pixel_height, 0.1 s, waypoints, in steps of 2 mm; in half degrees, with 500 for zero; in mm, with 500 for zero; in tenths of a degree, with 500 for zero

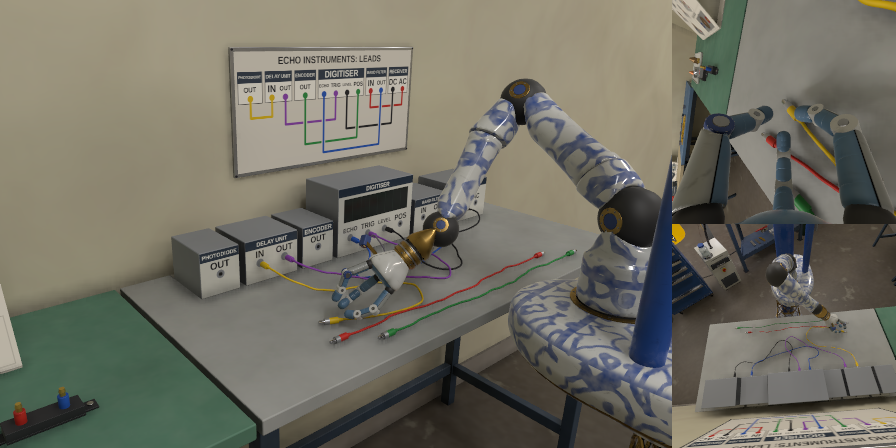R 28 531 1043, -78 58 -23, 56 81 18, 30, tips 0 -23 146, 20 11 147, -20 11 146. Base. Camera 1435, 1 33 95, 100 -2 0

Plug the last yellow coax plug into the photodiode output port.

R339305449500500500499t500500500i500499500m499500500 B500500500
